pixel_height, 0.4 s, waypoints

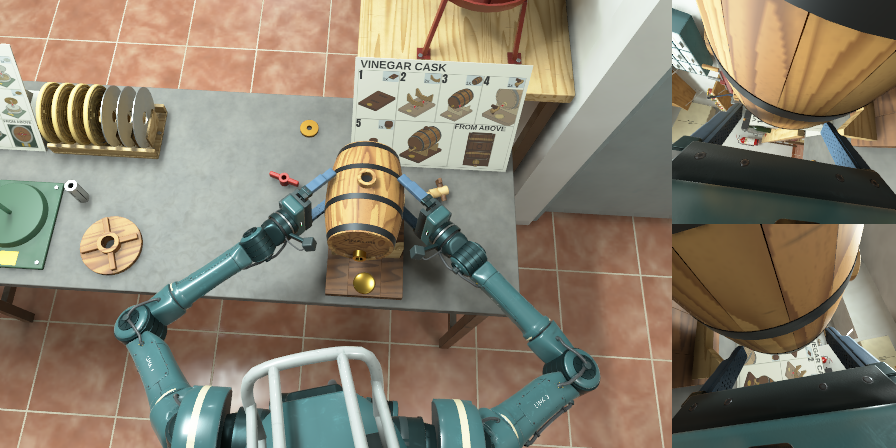R 148 1170 516, -64 10 76, -1 -99 12, 110. L -16 1171 531, 73 10 67, -2 99 -11, 110. Base. Camera 1377, 0 93 36, 100 0 0

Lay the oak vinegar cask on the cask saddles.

R399200174513497500500 L338196172513503497499 B500500500
